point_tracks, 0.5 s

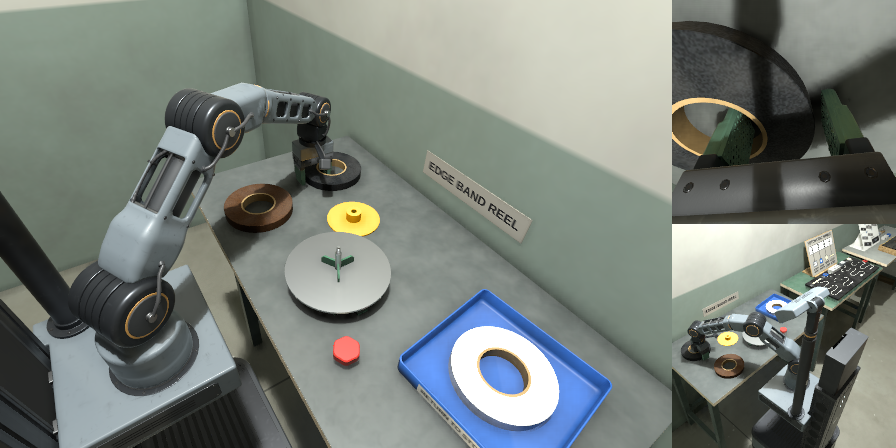R -62 -135 1024, -2 75 67, -86 32 -39, 66. Base. Camera 1421, 2 -74 -67
0: (311.6, 134.0, 0.944)
1: (326.0, 169.5, 1.041)
2: (298.2, 177.9, 1.008)
base: (0.000, 0.000, 0.000)

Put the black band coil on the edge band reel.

0: (311.5, 134.3, 0.944)
1: (321.8, 171.0, 1.036)
2: (302.5, 176.8, 1.013)
